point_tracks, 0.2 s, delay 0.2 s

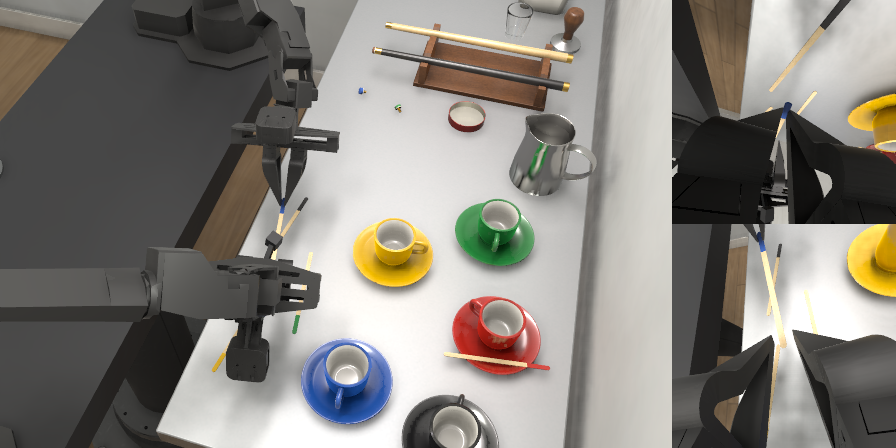R -89 69 906, 6 -2 100, 99 9 -6, 19. L -77 -37 978, -7 95 29, 99 10 -7, 5. Camera 835, 0 -60 -80
0: (253.2, 284.0, 0.786)
1: (255.0, 272.6, 0.907)
2: (283.5, 275.3, 0.905)
10: (286.3, 115.1, 0.943)
11: (290.4, 198.2, 0.977)
12: (273.6, 196.6, 0.979)

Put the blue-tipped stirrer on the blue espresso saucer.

0: (252.9, 285.0, 0.788)
1: (261.9, 274.0, 0.908)
2: (276.5, 275.4, 0.907)
10: (286.3, 115.1, 0.943)
11: (288.7, 198.0, 0.977)
12: (275.2, 196.7, 0.979)
